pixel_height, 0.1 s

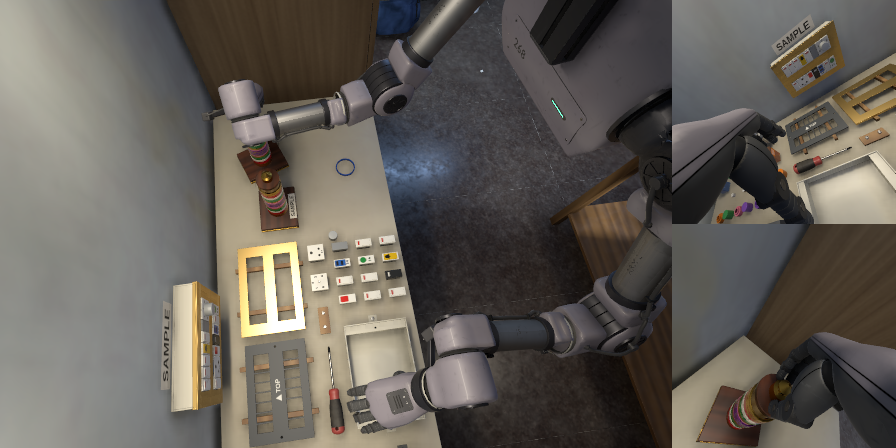R -234 837 618, 0 100 -1, -20 1 98, 28, tips 15 24 125, 22 67 126, 5 68 125, -12 42 57, -28 40 51. L 85 804 -31, 0 100 0, 95 0 30, 96, tips 15 12 123, 26 -105 124, 5 -106 125, -16 -106 122, -40 -102 103. Base. Camera 1062, 0 93 36, 100 0 0

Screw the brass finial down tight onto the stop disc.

R247117225500441500506t500497500i501505500m500503500r500499504l501497506 L381387258
